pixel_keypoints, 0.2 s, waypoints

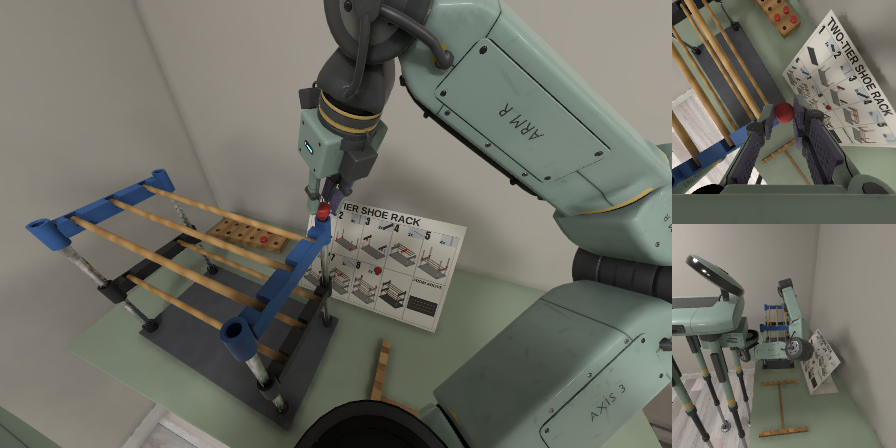R -21 -37 360, -22 50 84, 82 -36 43, 24. Base. Camera 624, 0 -77 -64

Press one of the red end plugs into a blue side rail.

R504388528480475534492470507 B500500500
